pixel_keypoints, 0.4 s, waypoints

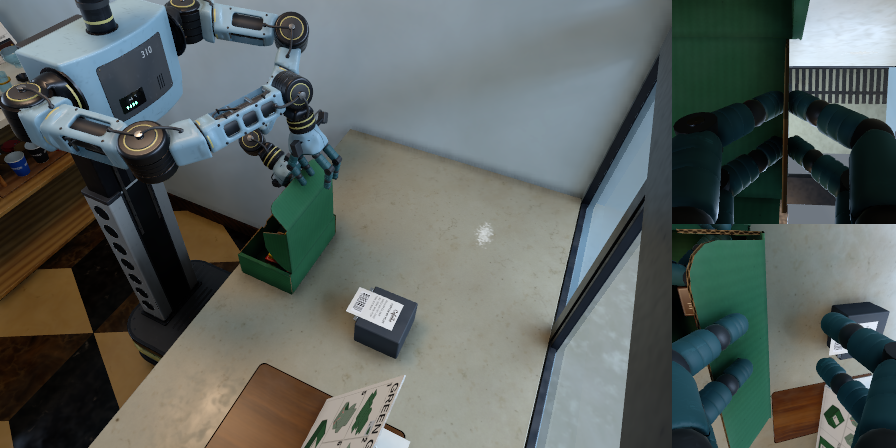R -41 -108 1114, 22 74 63, 86 15 -48, 48, tips 19 -31 130, 19 33 131, -19 32 131, -19 -32 131. L -46 -82 1266, 79 62 -1, 50 -63 59, 0, tips 19 8 128, 19 -6 127, -19 -5 127, -19 8 128. Base. Camera 1024, 0 -68 -73

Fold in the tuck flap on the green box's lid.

R475386521474446519493451529t500508499i500488498m500488498r500512498 L449407489486449496482456496t500489494i500516491m500517490r500481489 B500500500
